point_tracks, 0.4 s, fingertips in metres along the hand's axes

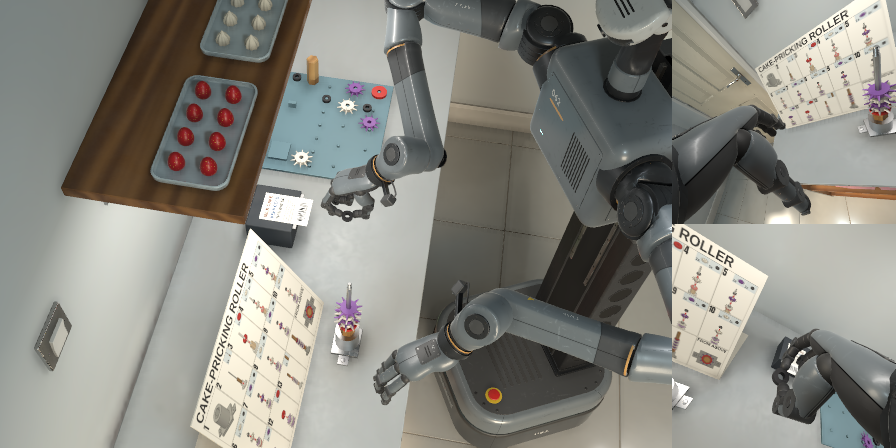R 24 -20 1724, -2 66 75, -95 -25 19, 9, tips 17 28 108, 25 62 109, 6 44 69, -13 41 61. L 137 275 1488, -2 56 83, 96 -22 17, 96, tips 17 13 122, 29 -106 123, 6 -107 125, -18 -107 121. Base. Camera 2437, 1 -56 -83
0: (348.0, 173.9, 1.634)
1: (352.7, 215.4, 1.721)
2: (339.9, 212.1, 1.727)
3 thumb: (0.017, 0.028, 0.108)
4 index: (0.025, 0.062, 0.109)
5 middle: (0.006, 0.044, 0.069)
6 ring: (-0.013, 0.041, 0.061)
10: (416.3, 344.7, 1.389)
11: (439.6, 365.5, 1.498)
12: (379.7, 381.5, 1.478)
13 thumb: (0.017, 0.013, 0.122)
14 index: (0.029, -0.106, 0.123)
15 middle: (0.006, -0.107, 0.125)
16 ring: (-0.018, -0.107, 0.121)
base: (0.000, 0.000, 0.000)

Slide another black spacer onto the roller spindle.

0: (355.5, 196.9, 1.550)
1: (358.3, 239.0, 1.638)
2: (348.7, 236.8, 1.641)
3 thumb: (0.018, 0.030, 0.107)
4 index: (0.025, 0.059, 0.108)
5 middle: (0.006, 0.044, 0.068)
6 ring: (-0.013, 0.041, 0.060)
10: (416.3, 344.8, 1.389)
11: (439.6, 365.5, 1.498)
12: (379.7, 381.5, 1.479)
